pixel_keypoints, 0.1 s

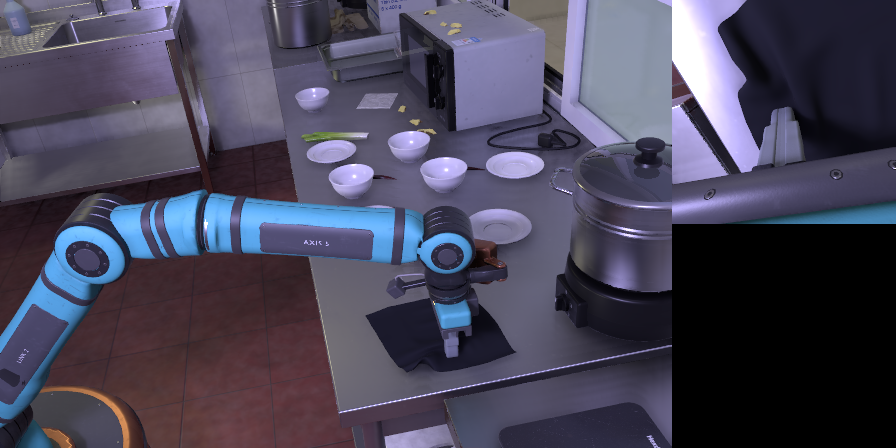R 197 213 1111, 13 84 52, -7 -52 85, 0. Camera 800, -13 -84 -52

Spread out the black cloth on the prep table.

R611606497615693498612681498
